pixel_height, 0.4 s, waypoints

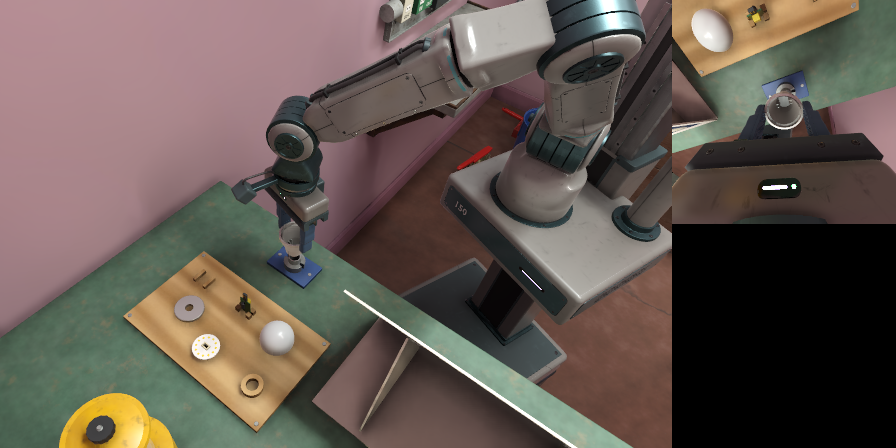R -16 633 525, 1 100 0, -62 0 78, 52. Camera 738, 6 75 66, 100 -9 0

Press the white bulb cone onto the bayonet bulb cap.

R295232101500501500488
